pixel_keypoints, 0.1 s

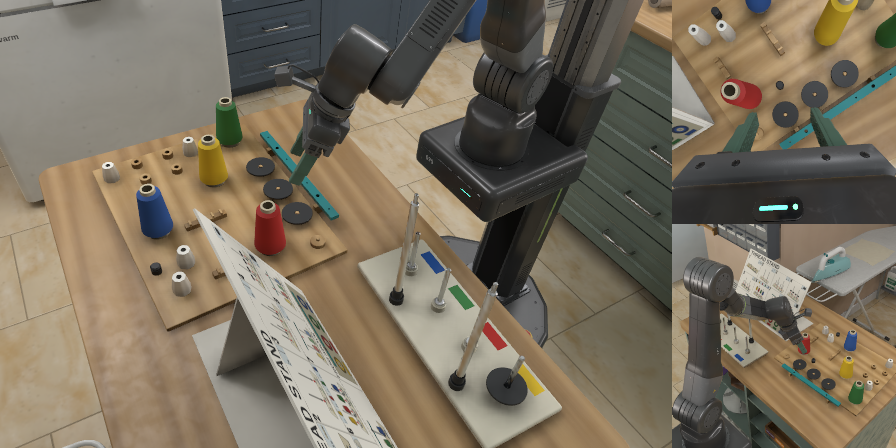R -67 -106 969, -45 63 63, -3 -72 70, 68. Base. Camera 764, 4 -70 -72

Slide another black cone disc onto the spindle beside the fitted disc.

R491333504461436503462388503 B500500500
